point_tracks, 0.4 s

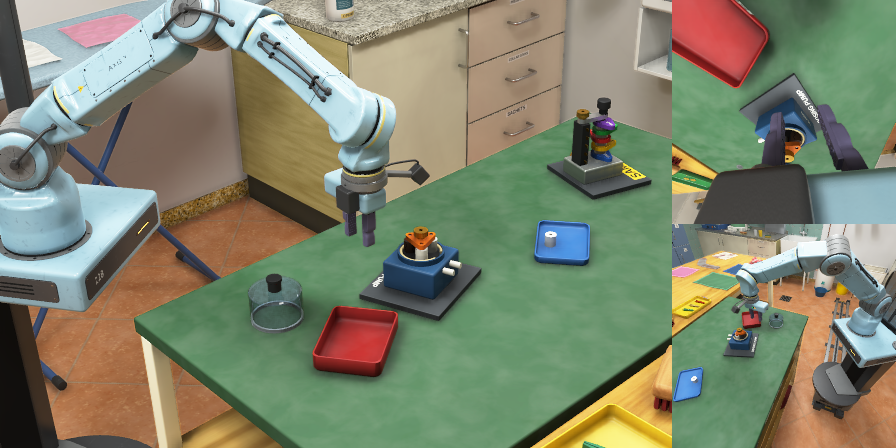R 47 19 1617, 5 88 48, -60 -36 72, 34. Base. Camera 920, -5 -88 -48
0: (362.8, 164.7, 1.560)
1: (376.4, 242.1, 1.598)
2: (354.6, 229.1, 1.637)
base: (0.000, 0.000, 0.000)

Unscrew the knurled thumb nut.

0: (402.1, 150.8, 1.571)
1: (401.4, 230.2, 1.605)
2: (405.6, 213.4, 1.651)
